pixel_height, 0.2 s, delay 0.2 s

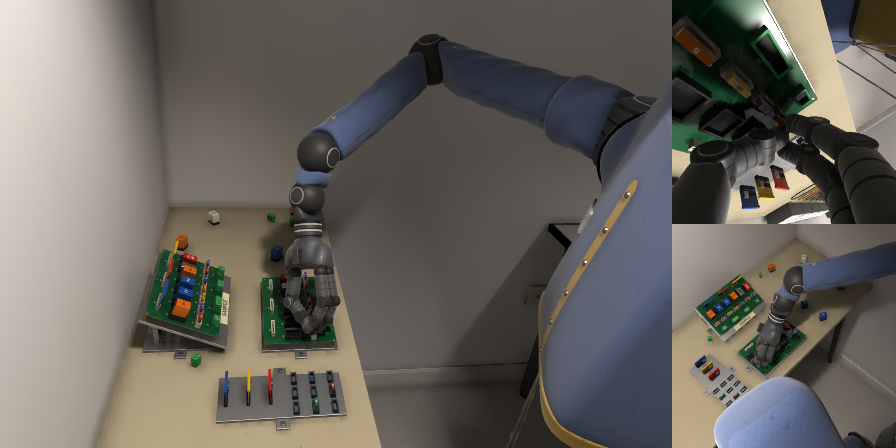R -2 694 856, 9 82 -57, 83 -38 -41, 0, tips 0 -6 175, 15 9 178, -15 3 176. Base. Camera 748, 3 47 88, 100 -7 0

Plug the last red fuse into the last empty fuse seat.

R309326043501500494500t500517492i500478489m500489494 B500500500
